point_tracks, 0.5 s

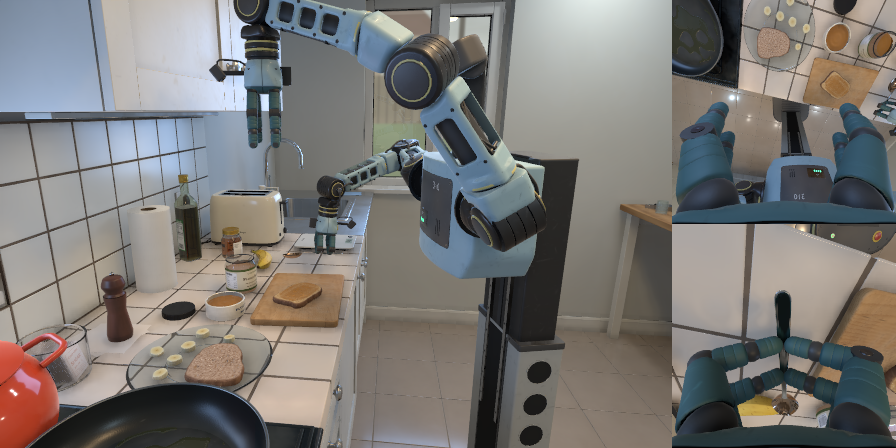R -42 102 1351, -12 96 23, 13 25 -96, 1, tips 19 -9 108, 19 8 108, -19 7 108, -19 -8 108. L -128 -157 781, 1 97 25, -11 -25 96, 112, tips 19 66 131, 19 -66 131, -19 -66 131, -19 66 131. Base. Camera 489, 0 -97 -25
0: (326.2, 218.6, 1.323)
1: (321.5, 254.3, 1.361)
2: (322.1, 256.4, 1.341)
3: (0.019, -0.009, 0.108)
4: (0.019, 0.008, 0.108)
5: (-0.019, 0.007, 0.108)
6: (-0.019, -0.008, 0.108)
10: (262.0, 67.5, 0.751)
11: (267.0, 135.1, 0.845)
12: (263.2, 139.2, 0.718)
13: (0.019, 0.066, 0.131)
14: (0.019, -0.066, 0.131)
15: (-0.019, -0.066, 0.131)
16: (-0.019, 0.066, 0.131)
base: (0.000, 0.000, 0.000)

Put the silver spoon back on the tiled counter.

0: (326.4, 234.1, 1.344)
1: (321.8, 268.5, 1.384)
2: (321.7, 270.8, 1.364)
3: (0.019, -0.006, 0.107)
4: (0.019, 0.004, 0.104)
5: (-0.019, 0.003, 0.105)
6: (-0.019, -0.003, 0.105)
10: (261.5, 67.6, 0.751)
11: (266.6, 135.3, 0.844)
12: (262.7, 139.4, 0.718)
